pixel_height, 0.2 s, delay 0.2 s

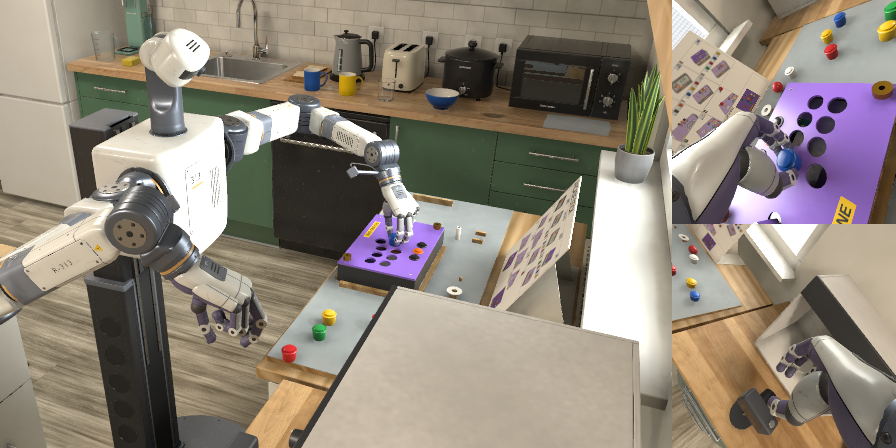R -143 580 782, 0 100 0, 100 0 5, 35, tips 15 22 124, 23 72 126, 6 72 125, -10 41 66, -21 39 60. L 175 801 1518, 0 100 0, -51 0 86, 22, tips 15 -28 124, 24 -65 126, 6 -64 125, -10 -43 56, -22 -42 51. Camera 897, 1 45 89, 100 -2 0

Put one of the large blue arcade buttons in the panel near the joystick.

R227334317500500500501t501499501i500501500m500500500r500500500l500500500 L394237093500500500485t502480494i498512496m500509496r500500500l500500500
